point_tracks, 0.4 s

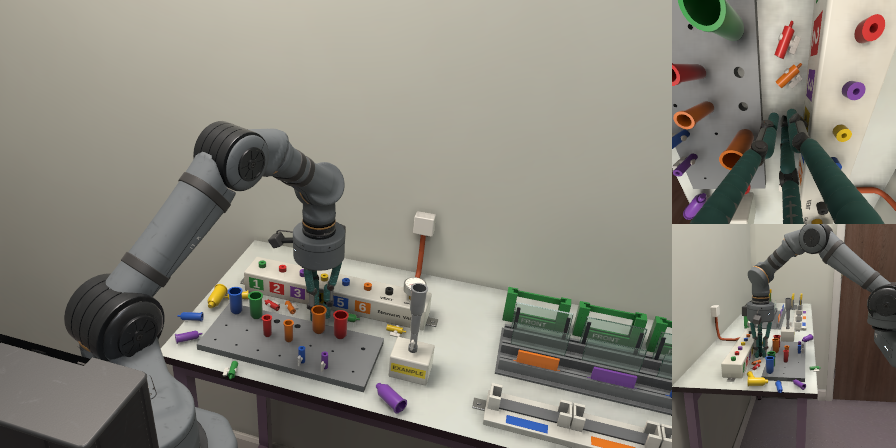R -36 182 1294, -2 85 52, -43 -48 77, 16. Base. Camera 1641, 2 -87 -50
0: (317.9, 263.2, 1.232)
1: (321.4, 315.9, 1.280)
2: (314.2, 305.6, 1.308)
base: (0.000, 0.000, 0.000)

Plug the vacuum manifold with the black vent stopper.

0: (317.9, 261.5, 1.230)
1: (320.5, 313.0, 1.282)
2: (315.1, 305.3, 1.303)
